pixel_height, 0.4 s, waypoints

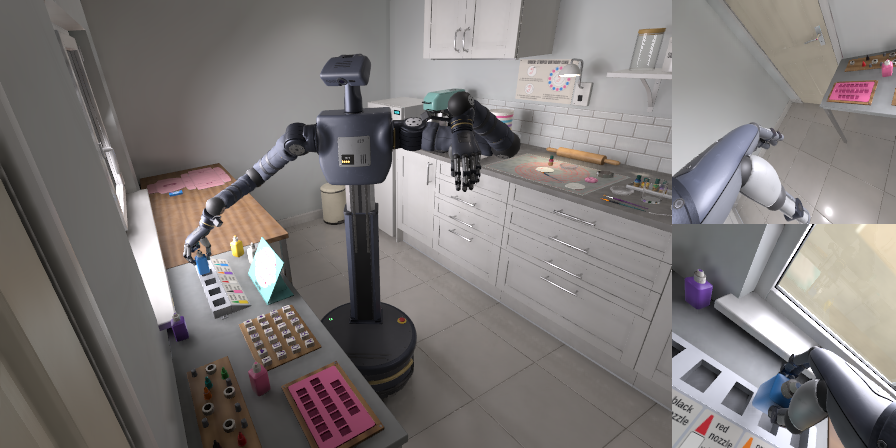R -591 736 1279, 0 100 -1, -87 0 -49, 37, tips 15 19 124, 24 71 126, 6 71 125, -10 43 55, -22 42 51. L 326 386 1041, 0 100 0, 11 0 99, 96, tips 15 12 123, 21 -106 124, 4 -106 125, -13 -107 122, -28 -104 102. Base. Camera 860, -3 44 90, 100 7 0

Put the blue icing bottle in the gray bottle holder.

R198247116501502500485t501515497i499493498m499492497r500499500l501500501 L456179474
